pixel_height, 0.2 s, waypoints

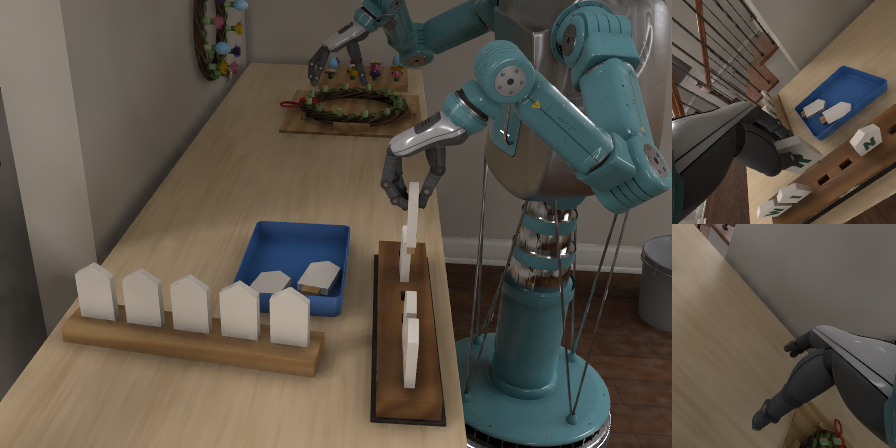R 17 455 1664, 0 100 0, -100 0 -7, 96, tips 15 -12 123, 21 106 124, 4 106 125. L 120 431 950, 0 100 1, 100 0 -6, 7, tips 15 -34 124, 26 -55 126, 7 -56 125. Base. Camera 658, 1 45 89, 100 -2 0

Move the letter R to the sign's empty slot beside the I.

R338080203 L412206226499500500493t506457476i492524488m498519489 B500500500
